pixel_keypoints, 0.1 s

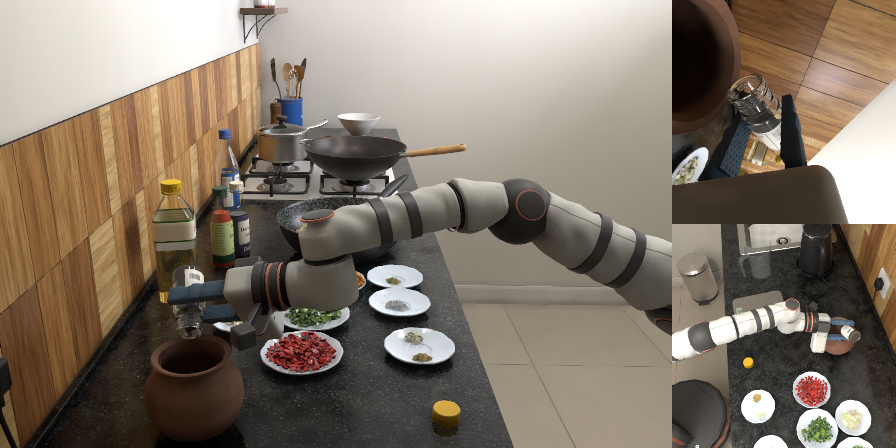R -209 99 831, -97 13 20, -23 -61 -76, 42. Camera 550, 0 -94 -33

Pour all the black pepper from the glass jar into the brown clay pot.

R428600497350626491333602493
